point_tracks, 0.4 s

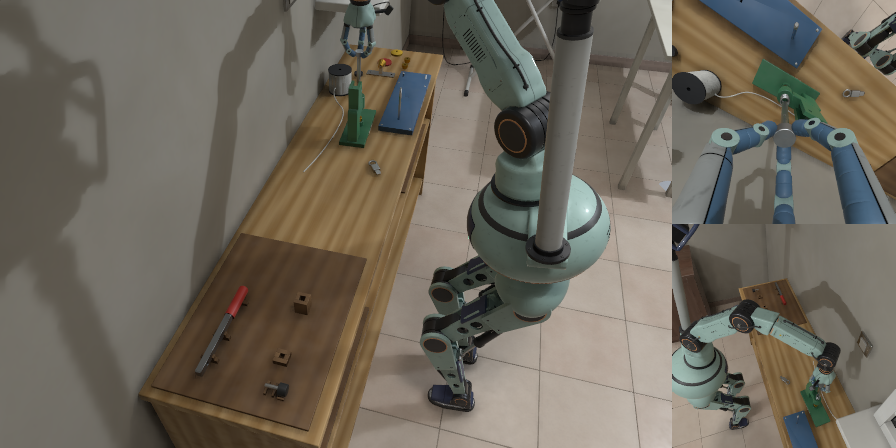R 69 -521 1597, 1 71 71, -24 69 -69, 20, tips 0 -18 147, 17 9 147, -15 9 146. Base. Camera 1018, -2 -72 -70
0: (358.9, 11.0, 1.512)
1: (359.4, 47.4, 1.611)
2: (356.6, 53.5, 1.583)
3: (0.000, -0.018, 0.147)
4: (0.017, 0.009, 0.147)
5: (-0.015, 0.009, 0.146)
base: (0.000, 0.000, 0.000)

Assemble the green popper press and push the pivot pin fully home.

0: (358.9, 17.6, 1.525)
1: (358.9, 54.4, 1.619)
2: (357.1, 58.3, 1.601)
3: (0.000, -0.004, 0.140)
4: (0.000, -0.002, 0.137)
5: (-0.001, 0.000, 0.138)
